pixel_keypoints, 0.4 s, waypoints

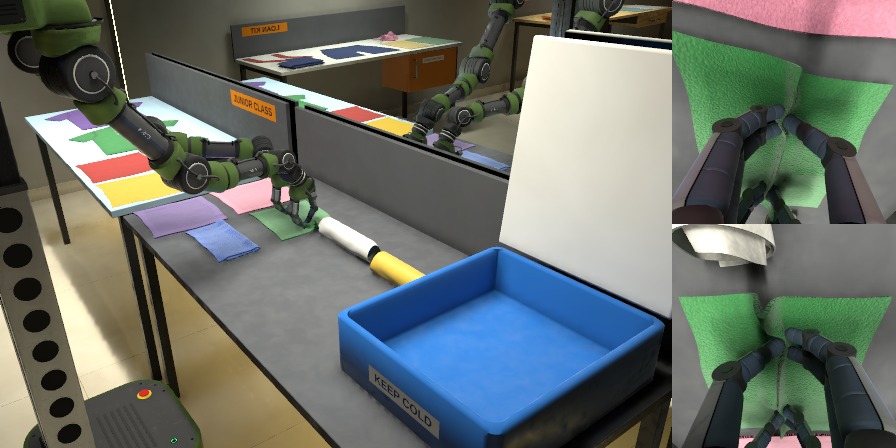R -102 -6 1970, 4 90 43, -81 28 -51, 0, tips 0 -8 145, 12 9 147, -12 9 146. L -169 -53 2078, 4 91 42, 81 -28 52, 0, tips 0 8 145, 12 -8 146, -12 -8 146. Base. Camera 1644, -4 -91 -42

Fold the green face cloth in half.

R462429490466481489463483491t500526485i500480490m500482491 L444411490449460490444463490t500476485i500518491m500519491 B500500500
